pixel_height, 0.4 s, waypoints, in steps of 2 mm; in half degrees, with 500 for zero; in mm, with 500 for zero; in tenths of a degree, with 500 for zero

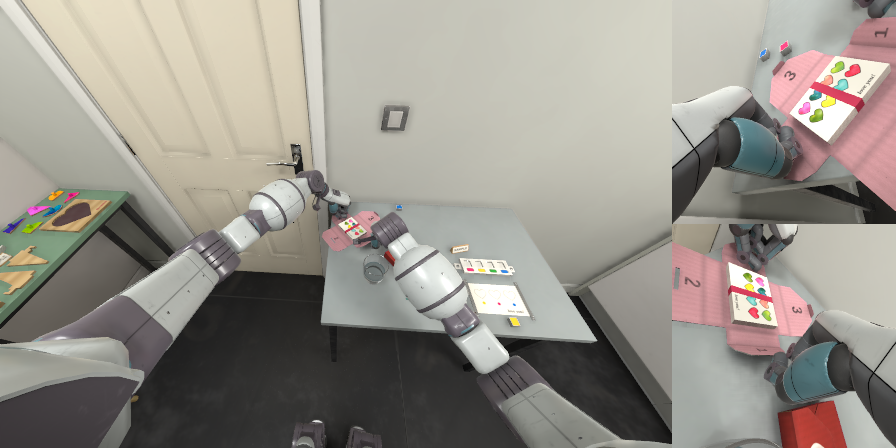R 175 720 514, 18 98 -6, 3 6 100, 0, tips 47 77 128, 30 53 79, 7 50 80. L 12 744 714, -3 99 12, -96 1 -27, 0, tips 47 -80 125, 30 -53 79, 8 -50 80. Base. Camera 1539, 0 75 66, 100 0 0

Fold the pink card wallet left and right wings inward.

R377242413500500500500t499506497i500499500m500500500 L338215394501500501500t499499501i500501501m500500500 B500500500
